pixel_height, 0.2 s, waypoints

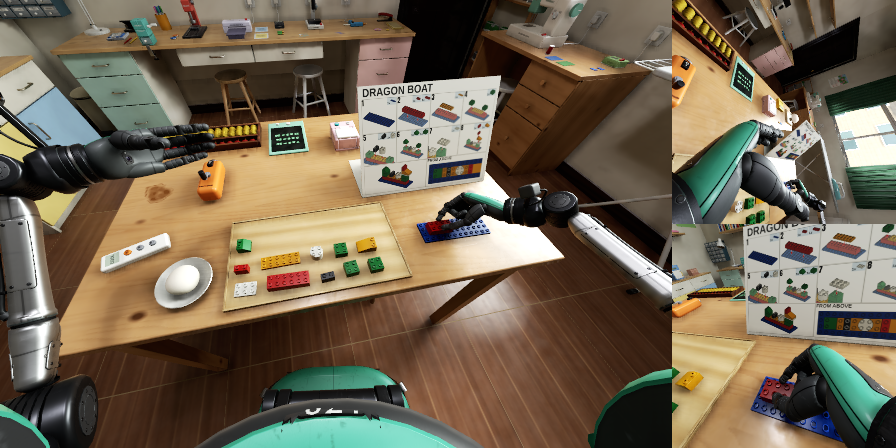R 289 470 367, -67 73 -14, -17 3 98, 6, tips 15 32 124, 15 62 125, 7 45 66, -10 42 59, -22 41 54. L -254 212 348, 99 -13 3, -2 -37 -93, 96, tips 15 12 123, 21 -106 124, 4 -106 125, -13 -107 122, -28 -104 102. Base. Head -2 44. Camera 511, 0 79 61, 100 0 0

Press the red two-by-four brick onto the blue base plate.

R442222041500500500494t500504499i501496499m500500500r500500500l500500500 L184135300 B500500500 E497499
